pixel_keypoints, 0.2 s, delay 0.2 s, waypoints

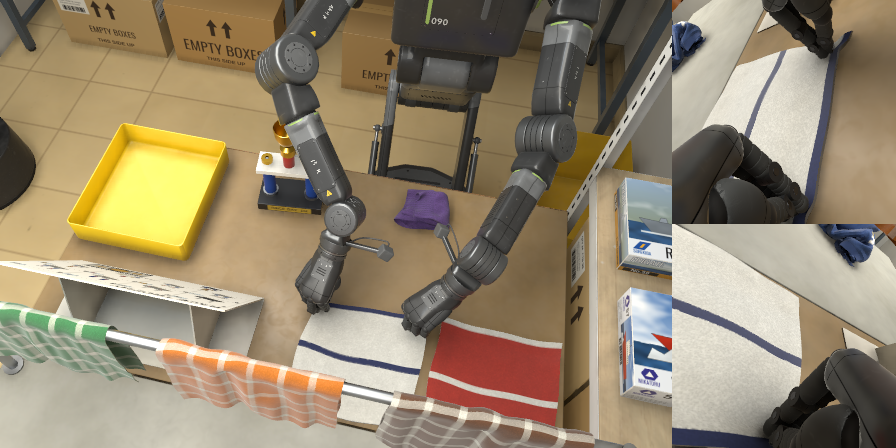R -25 173 1262, -2 55 83, -51 71 -48, 0, tips 14 45 124, 22 48 125, 5 49 125, -10 40 61, -21 39 55. L 165 202 1245, -3 55 84, 89 -37 27, 0, tips 16 -49 123, 25 -46 124, 6 -48 126, -10 -40 63, -21 -39 57. Base. Camera 1173, 1 -54 -84

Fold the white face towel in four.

R486580501489615501484626501t505531484i497486493m499486492r500501496l500501497 L586605502584640502573647501t504470484i493514493m498517490r500500496l500499497 B500500500
